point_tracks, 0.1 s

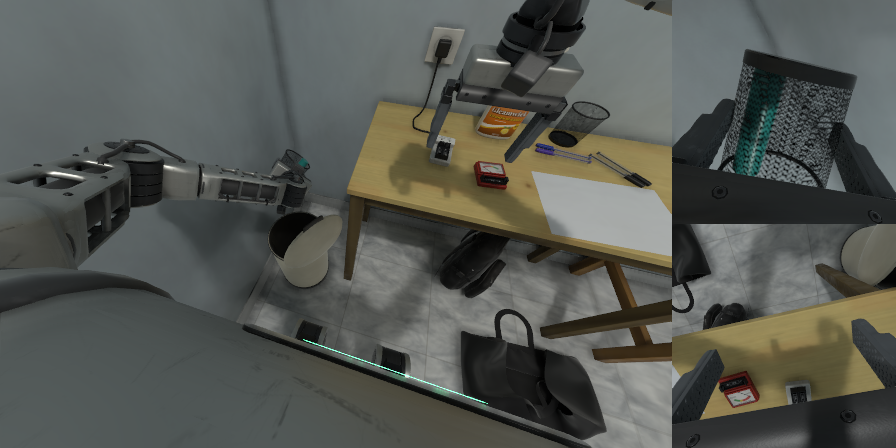R 214 -124 354, 0 55 84, -96 -24 16, 110. L -146 -173 717, -19 -47 86, -78 -46 -43, 81. Camera 1163, 0 -55 -84
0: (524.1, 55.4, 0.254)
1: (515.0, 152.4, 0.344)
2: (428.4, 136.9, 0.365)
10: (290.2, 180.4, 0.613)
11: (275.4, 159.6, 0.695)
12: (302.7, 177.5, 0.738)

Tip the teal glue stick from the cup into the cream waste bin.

0: (523.9, 55.8, 0.254)
1: (515.0, 152.6, 0.344)
2: (428.4, 137.1, 0.365)
10: (282.3, 189.0, 0.647)
11: (271.4, 169.6, 0.733)
12: (293.1, 187.7, 0.773)
